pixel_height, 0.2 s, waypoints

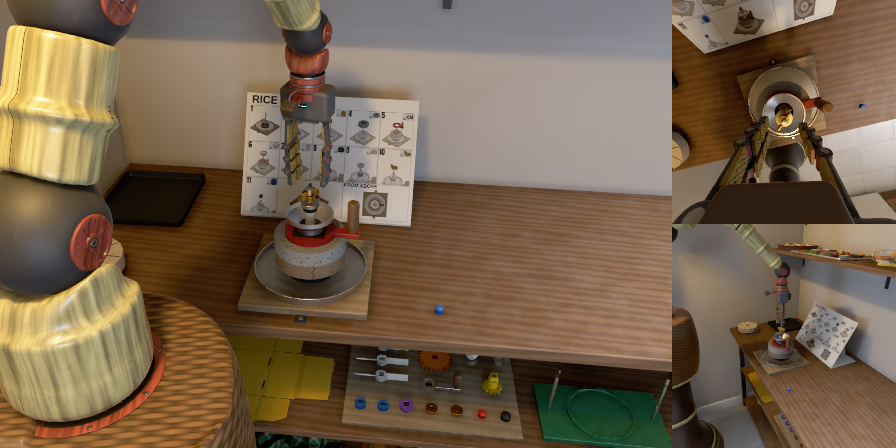R -47 587 1092, 0 100 0, 95 0 -32, 48. Base. Camera 840, 1 54 84, 100 -1 0

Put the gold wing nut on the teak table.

R308173251500508500500 B500500500
